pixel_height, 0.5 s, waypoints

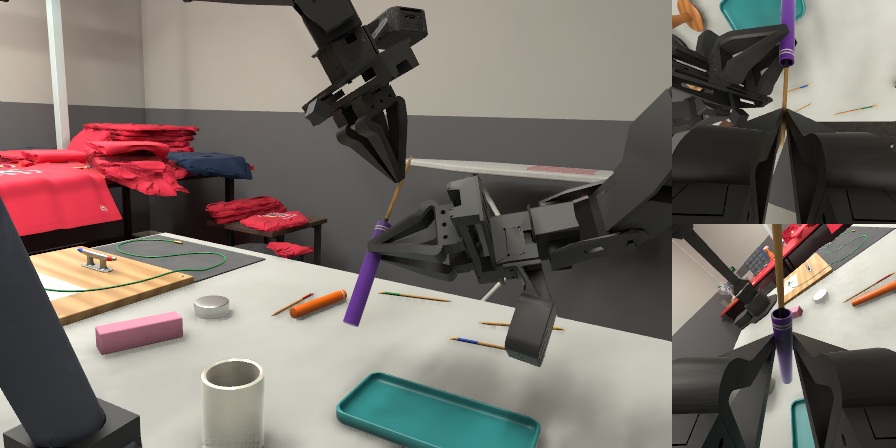R 48 121 463, -92 27 30, 40 57 71, 14. L 63 46 506, 52 85 1, -48 29 83, 3. Camera 256, 1 20 98, 100 -3 0

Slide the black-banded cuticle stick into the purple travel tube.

R381250135500500500496 L386195184499499500498
